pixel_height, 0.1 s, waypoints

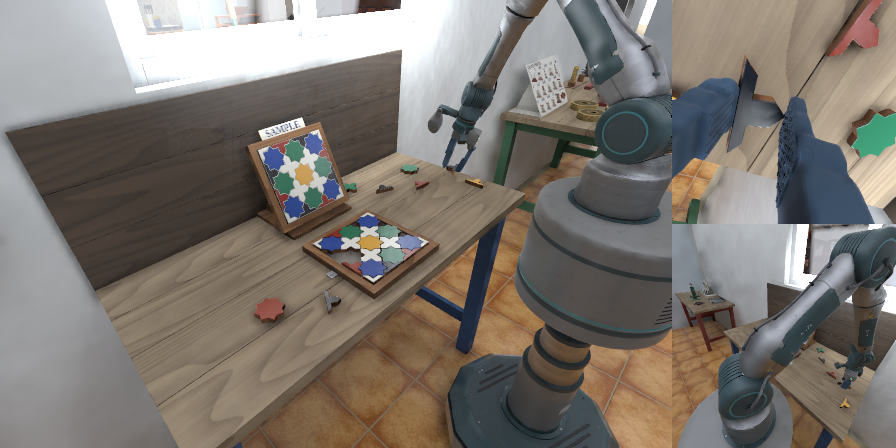R 373 536 1175, -20 97 13, -83 -24 51, 33. Base. Camera 611, -2 55 83, 100 4 0

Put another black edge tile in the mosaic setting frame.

R442169074499481500491 B500499500
